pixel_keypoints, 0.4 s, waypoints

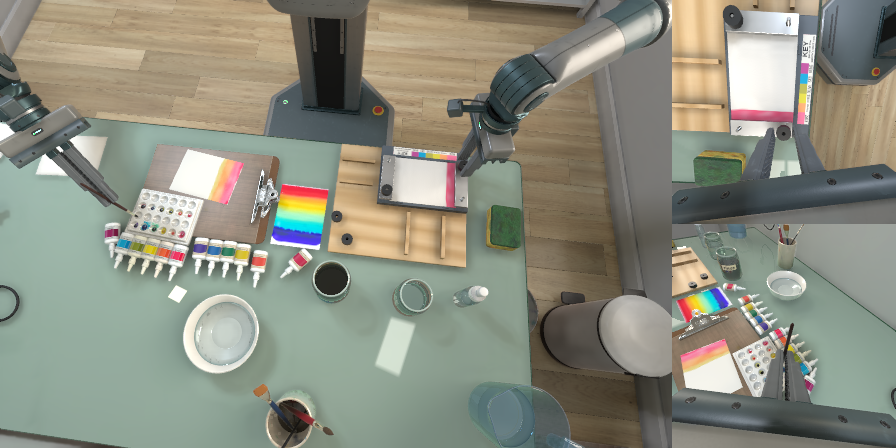R -450 -52 685, 43 74 52, -78 59 -19, 5. L 296 -138 795, 1 32 95, -7 -95 32, 32. Base. Camera 770, -1 -32 -95

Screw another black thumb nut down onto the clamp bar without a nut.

R222382500277455499268464501 L648365501631399497623419505 B500500500
